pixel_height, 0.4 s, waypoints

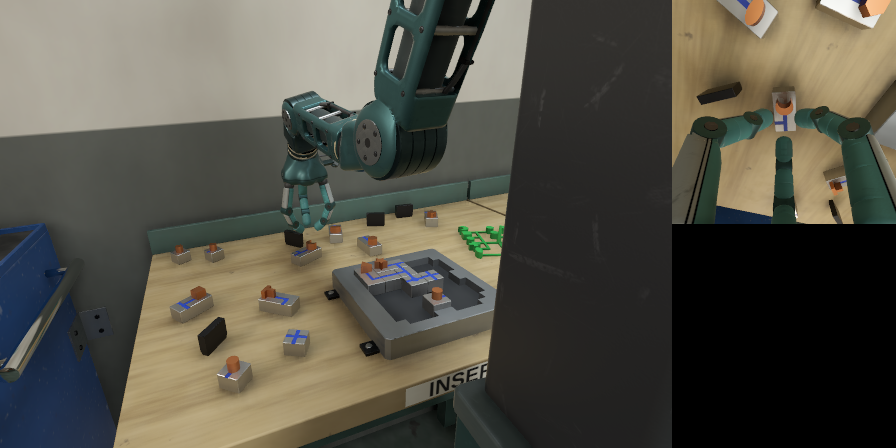R -72 282 755, 1 100 0, 22 0 -97, 26, tips 0 -22 152, 18 11 152, -18 11 152. Base. Camera 366, -2 36 93, 100 5 0

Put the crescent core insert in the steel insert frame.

R309240042500501501501t500500500i500500500m500500500 B500500500
